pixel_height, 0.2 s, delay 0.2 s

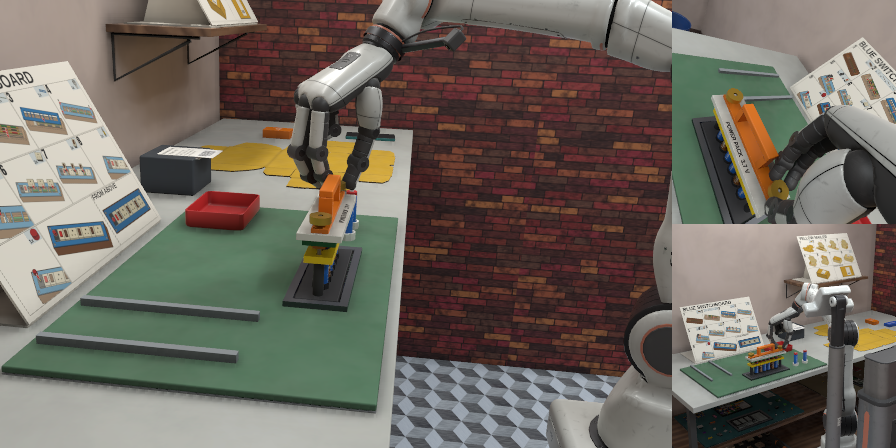R 12 237 964, 0 100 0, -86 0 -51, 18, tips 22 47 176, 33 86 177, 9 86 177, -15 61 80, -31 60 72. Base. Camera 368, 1 30 95, 100 -4 0

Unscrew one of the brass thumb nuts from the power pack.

R336177132500511500501t500499500i500501500m500501500r500500500l501500500
